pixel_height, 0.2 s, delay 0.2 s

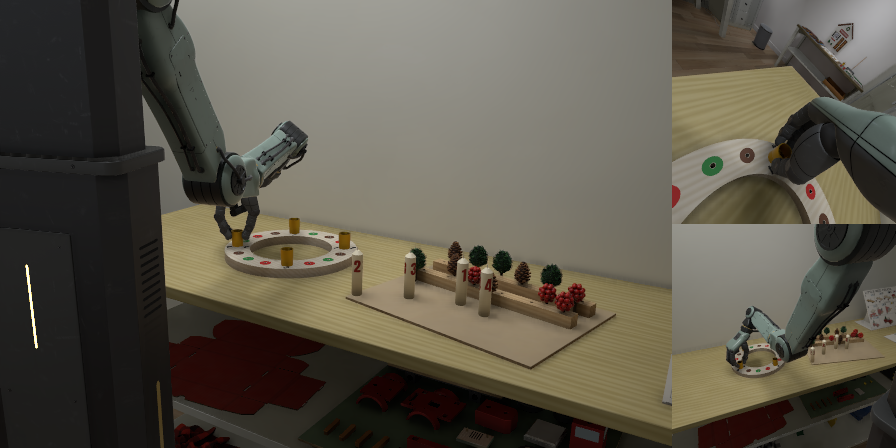R -234 447 1550, -2 100 1, -97 -2 23, 20, tips 20 36 148, 30 75 150, 8 75 150, -13 51 68. Base. Camera 506, 0 26 96, 100 -1 0

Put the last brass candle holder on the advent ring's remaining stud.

R237232058499515498485t500515496i499494499m500492497r500500500 B500500500
